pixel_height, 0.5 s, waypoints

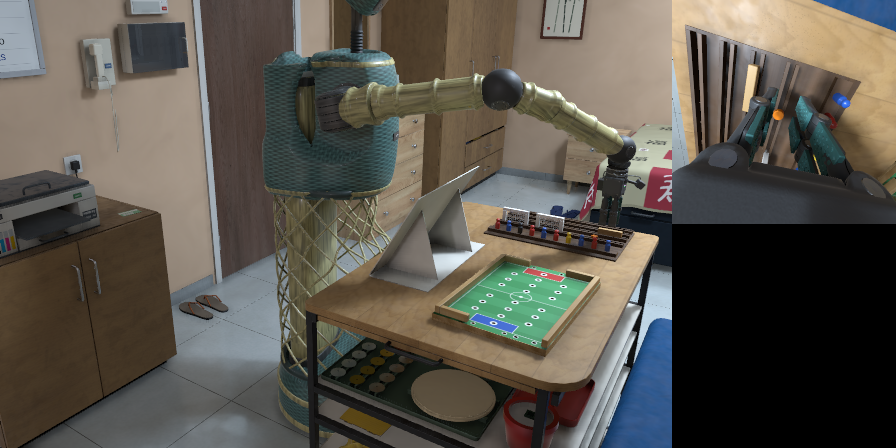R 881 656 1825, -1 100 0, -59 0 -81, 26. Base. Camera 749, 0 34 94, 100 1 0

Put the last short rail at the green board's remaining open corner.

R611219073500499499500 B500500500
